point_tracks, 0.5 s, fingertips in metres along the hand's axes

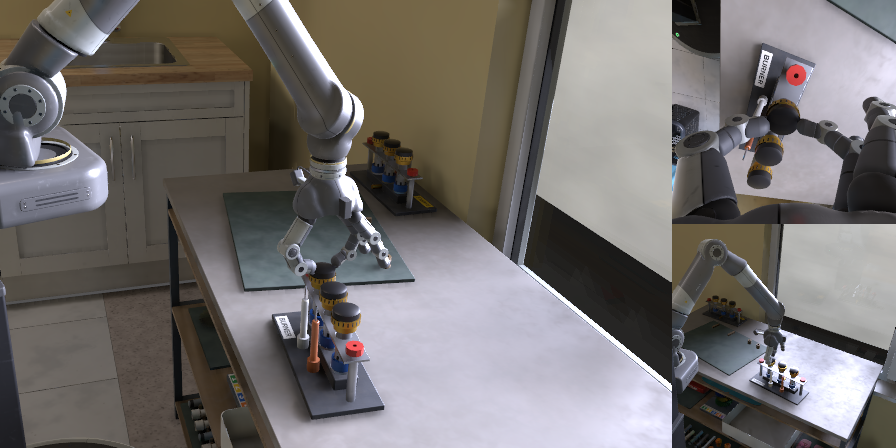R -21 75 1300, -4 90 43, 84 -20 50, 33, tips 0 -30 158, 30 108 169, 0 26 160, -30 108 170. Base. Camera 759, 6 -91 -42
0: (325.4, 203.3, 1.249)
1: (309.5, 270.0, 1.286)
2: (335.6, 263.0, 1.313)
3 thumb: (0.000, -0.030, 0.158)
4 index: (0.030, 0.108, 0.169)
5 middle: (0.000, 0.026, 0.160)
6 ring: (-0.030, 0.108, 0.170)
base: (0.000, 0.000, 0.000)

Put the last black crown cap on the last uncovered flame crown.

0: (327.2, 179.7, 1.231)
1: (306.9, 249.0, 1.264)
2: (341.4, 240.5, 1.299)
3 thumb: (0.000, -0.039, 0.160)
4 index: (0.030, 0.117, 0.163)
5 middle: (0.000, 0.037, 0.162)
6 ring: (-0.030, 0.117, 0.164)
